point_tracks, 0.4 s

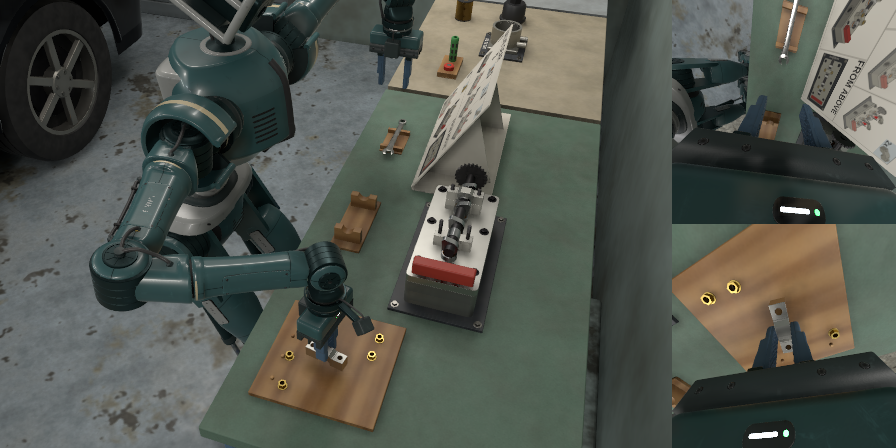R -17 221 1147, 0 74 67, -50 58 -64, 19. L 133 -333 1497, -1 75 66, 95 21 -23, 47. Base. Camera 1823, 0 -75 -66
0: (324.4, 302.6, 1.067)
1: (330.8, 339.7, 1.160)
2: (319.4, 355.3, 1.134)
10: (396.1, 30.3, 1.417)
11: (406.6, 81.7, 1.489)
12: (378.8, 77.1, 1.505)
base: (0.000, 0.000, 0.000)

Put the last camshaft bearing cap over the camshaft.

0: (360.7, 249.4, 1.063)
1: (362.3, 292.7, 1.153)
2: (355.1, 303.8, 1.133)
10: (396.3, 30.3, 1.418)
11: (406.8, 81.7, 1.489)
12: (378.9, 77.1, 1.505)
